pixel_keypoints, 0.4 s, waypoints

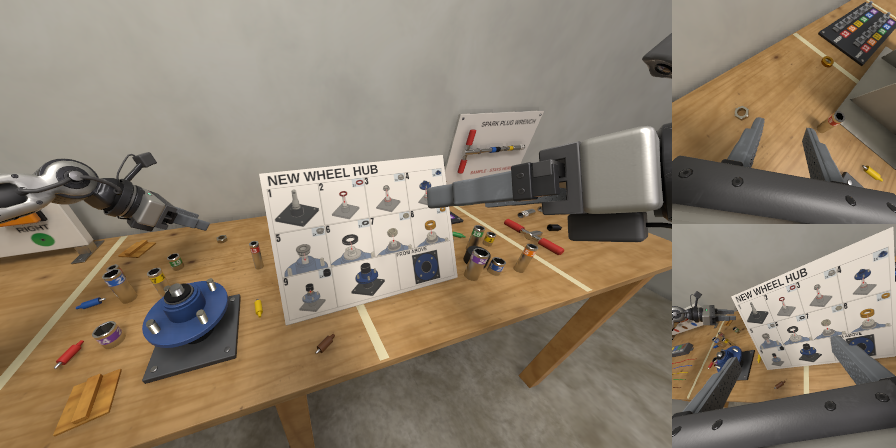R 153 -29 251, -54 3 84, 84 -5 54, 110. L -327 -7 527, 47 28 84, 77 34 -54, 48. Base. Camera 1274, 0 -84 -54

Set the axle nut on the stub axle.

R821425501 L331479712382500701367491675 B500500500
